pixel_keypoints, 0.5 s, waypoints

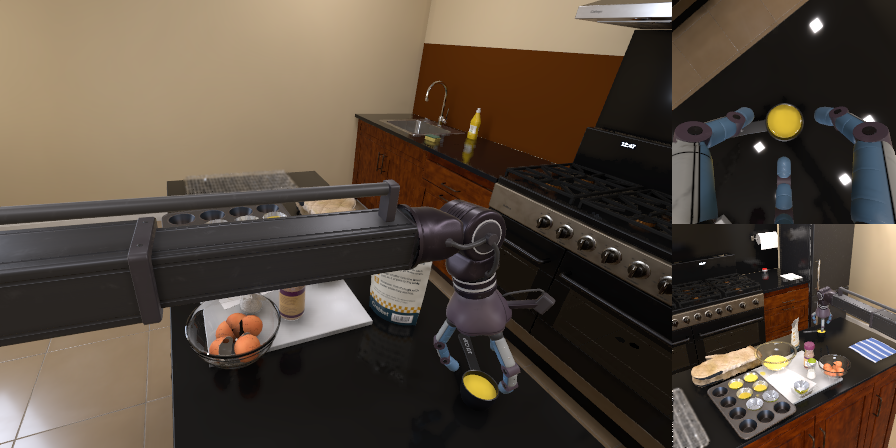R 241 226 572, 25 89 38, -67 44 -59, 78, tips 0 -47 146, 41 23 146, -41 23 146. Camera 1463, 7 -88 -46

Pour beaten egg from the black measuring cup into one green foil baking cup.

R640622492656675506636744491t500500500i500500500m500500500
